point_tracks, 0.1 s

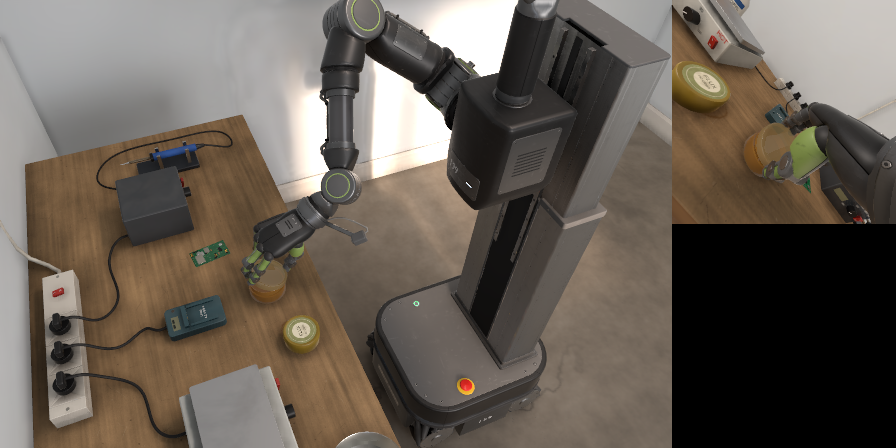R -127 88 1047, -33 68 66, -79 18 -59, 64, tips 16 10 113, 26 91 112, 7 89 114, -12 48 55, -26 45 51. Camera 885, 0 -68 -74
0: (285.2, 227.1, 0.968)
1: (286.6, 264.7, 1.072)
2: (248.4, 275.1, 1.022)
3: (0.016, 0.010, 0.113)
4: (0.026, 0.091, 0.112)
5: (0.007, 0.089, 0.114)
6: (-0.012, 0.048, 0.055)
7: (-0.026, 0.045, 0.051)

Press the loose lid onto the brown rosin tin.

0: (277.8, 230.8, 0.962)
1: (280.2, 267.0, 1.064)
2: (248.3, 277.4, 1.027)
3: (0.022, 0.058, 0.098)
4: (0.024, 0.072, 0.113)
5: (0.006, 0.062, 0.109)
